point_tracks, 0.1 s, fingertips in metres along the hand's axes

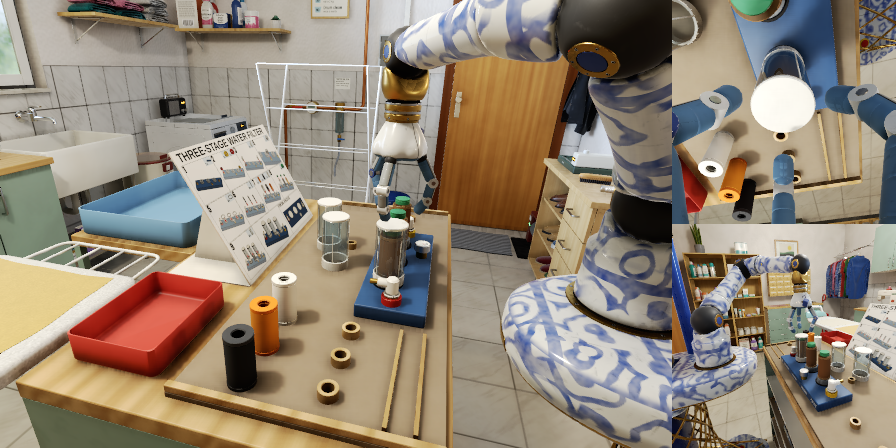R 105 -32 698, -2 93 38, 52 33 -79, 68, tips 0 -42 147, 36 21 146, -37 21 146. Base. Camera 422, 2 -93 -37
0: (399.5, 137.3, 0.653)
1: (379.0, 198.1, 0.733)
2: (410.4, 212.8, 0.663)
3 thumb: (0.000, -0.042, 0.147)
4 index: (0.036, 0.021, 0.146)
5 middle: (-0.037, 0.021, 0.146)
base: (0.000, 0.000, 0.000)

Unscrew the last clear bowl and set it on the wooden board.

0: (399.0, 145.5, 0.658)
1: (378.6, 205.0, 0.738)
2: (410.0, 220.3, 0.669)
